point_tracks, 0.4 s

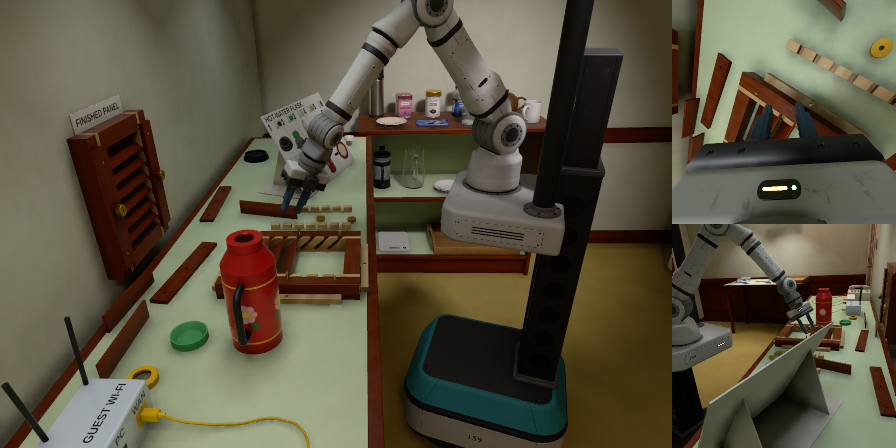R -116 -44 1211, -41 81 42, 81 11 57, 32. Base. Camera 1401, -3 -90 -44
0: (308.2, 166.9, 1.161)
1: (282.0, 204.9, 1.196)
2: (299.1, 207.5, 1.226)
base: (0.000, 0.000, 0.000)

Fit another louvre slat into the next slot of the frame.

0: (296.3, 157.3, 1.224)
1: (279.2, 198.1, 1.259)
2: (293.8, 196.2, 1.295)
